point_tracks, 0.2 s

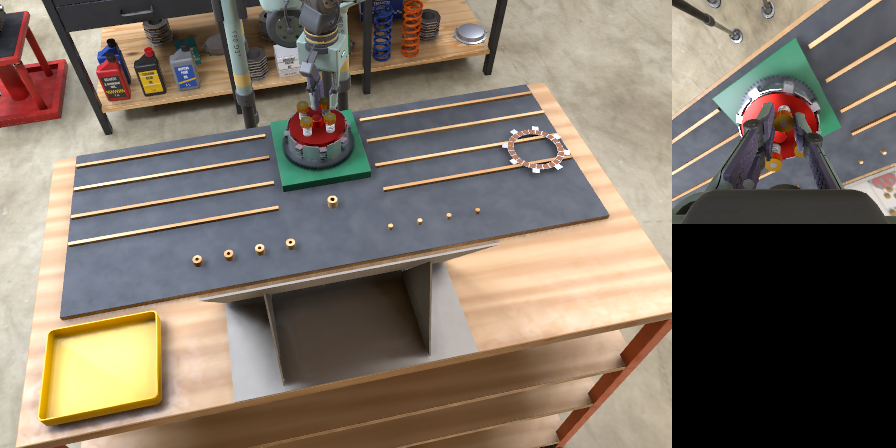R -22 -260 1196, 3 61 79, 93 27 -25, 23. Base. Camera 926, -3 -61 -79
0: (321.4, 48.8, 1.101)
1: (314.8, 95.6, 1.201)
2: (333.8, 100.1, 1.191)
base: (0.000, 0.000, 0.000)

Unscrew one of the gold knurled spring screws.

0: (321.0, 48.8, 1.101)
1: (316.2, 98.9, 1.195)
2: (331.4, 96.9, 1.197)
